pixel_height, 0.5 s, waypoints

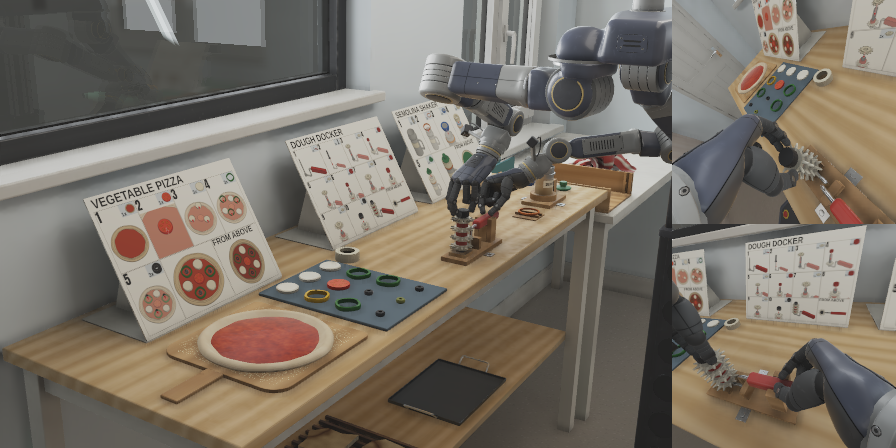R 390 625 2060, -39 74 -55, -82 0 58, 0, tips 16 38 123, 16 59 124, 7 45 65, -10 42 58, -22 41 52. L 309 586 1943, 0 100 1, 79 0 61, 36, tips 15 -21 124, 23 -73 126, 7 -72 125, -10 -40 66, -21 -40 59. Base. Camera 713, 0 31 95, 100 0 0

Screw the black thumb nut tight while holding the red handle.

R487210087500500500501t499503499i500497499m500500500r500500501l501500500 L462208127500501500499t500500500i500499499r500500500l500500500 B500500500
